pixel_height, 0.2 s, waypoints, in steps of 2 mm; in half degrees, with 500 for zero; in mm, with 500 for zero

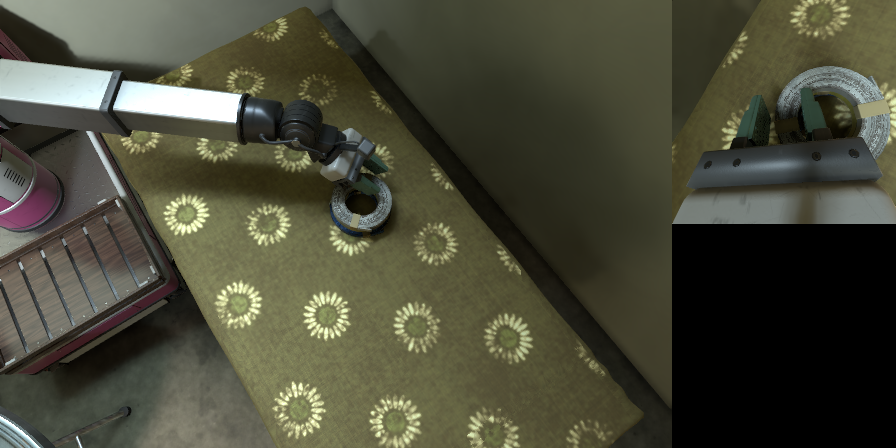R 81 760 366, 76 58 -29, -36 0 -93, 38. Camera 1571, 1 94 33, 100 -1 0

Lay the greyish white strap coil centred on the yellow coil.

R373178405500500500518
